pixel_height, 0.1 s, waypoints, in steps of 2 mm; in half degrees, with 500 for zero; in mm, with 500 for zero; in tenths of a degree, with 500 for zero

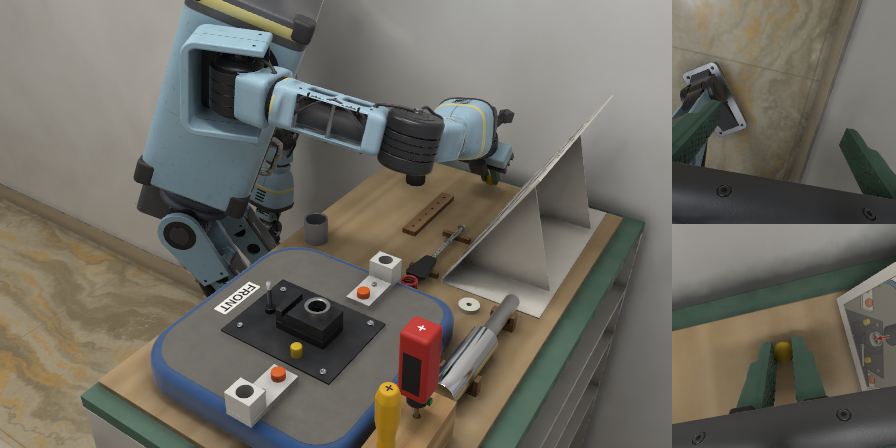R 350 761 1387, 32 84 44, 82 -1 -57, 16. L -213 1308 1721, -3 100 9, 56 -6 83, 110. Base. Camera 1648, 0 54 84, 100 0 0

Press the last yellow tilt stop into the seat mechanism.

R469187464499499501484 L267279170500501499500 B500500500
